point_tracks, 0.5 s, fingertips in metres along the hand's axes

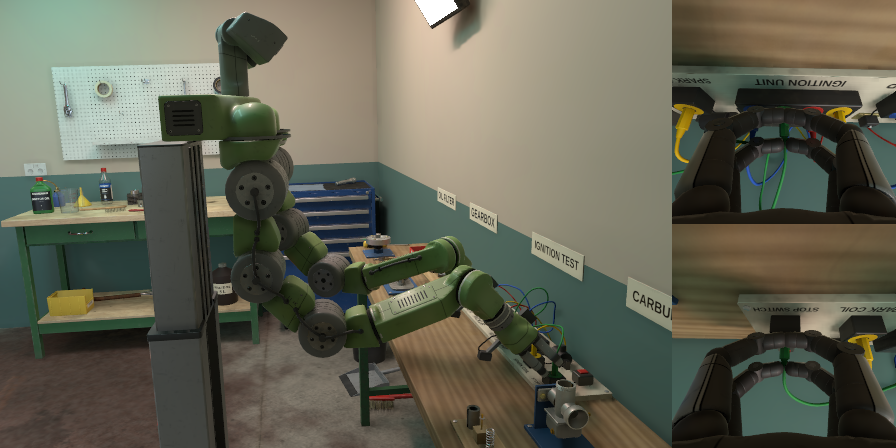R 448 300 1132, 72 68 16, -7 -15 99, 0, tips 18 -3 130, 18 6 130, -18 9 130, -18 -9 131. L 428 252 1345, 67 71 20, -8 -19 98, 0, tips 18 4 131, 18 -5 131, -18 -7 130, -18 10 131. Base. Camera 585, -3 -98 -20
0: (511.4, 329.0, 1.113)
1: (551.7, 368.4, 1.122)
2: (547.3, 364.4, 1.142)
3 thumb: (0.018, -0.003, 0.130)
4 index: (0.018, 0.006, 0.130)
5 middle: (-0.018, 0.009, 0.130)
6 ring: (-0.018, -0.009, 0.131)
10: (477.5, 291.3, 1.321)
11: (506.0, 323.1, 1.355)
12: (509.1, 326.1, 1.335)
13 thumb: (0.018, 0.004, 0.131)
14 index: (0.018, -0.005, 0.131)
15 middle: (-0.018, -0.007, 0.130)
16 ring: (-0.018, 0.010, 0.131)
base: (0.000, 0.000, 0.000)

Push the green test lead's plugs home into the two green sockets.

0: (511.6, 328.4, 1.113)
1: (552.0, 367.7, 1.122)
2: (547.5, 363.8, 1.141)
3 thumb: (0.018, 0.020, 0.107)
4 index: (0.018, -0.029, 0.094)
5 middle: (-0.018, -0.025, 0.097)
6 ring: (-0.018, 0.026, 0.095)
10: (476.9, 298.4, 1.327)
11: (504.8, 330.2, 1.361)
12: (507.9, 333.4, 1.341)
13 thumb: (0.018, -0.021, 0.107)
14 index: (0.018, 0.031, 0.093)
15 middle: (-0.018, 0.027, 0.096)
16 ring: (-0.018, -0.026, 0.095)
